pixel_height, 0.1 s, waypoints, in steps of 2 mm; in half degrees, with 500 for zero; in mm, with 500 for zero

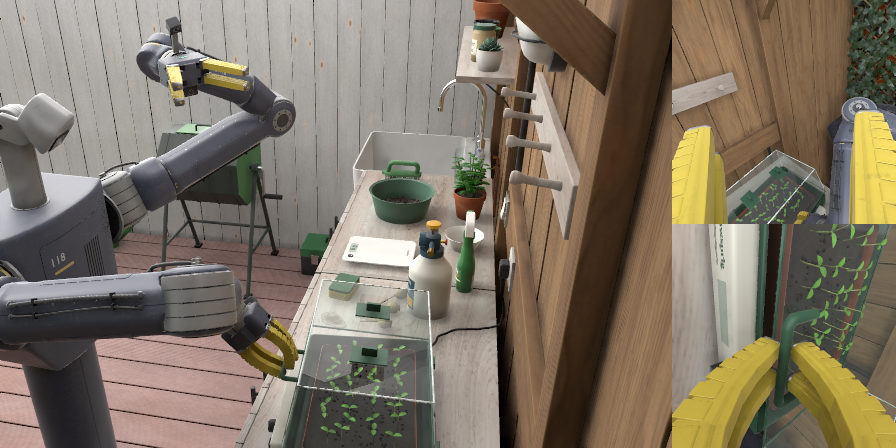R -103 851 1046, 66 75 -7, 75 -66 -7, 7. L -230 291 1174, 61 7 -79, -79 4 -61, 110. Camera 1864, 0 44 90, 100 0 0

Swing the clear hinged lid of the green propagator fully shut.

R287370500501500502493 L214086786
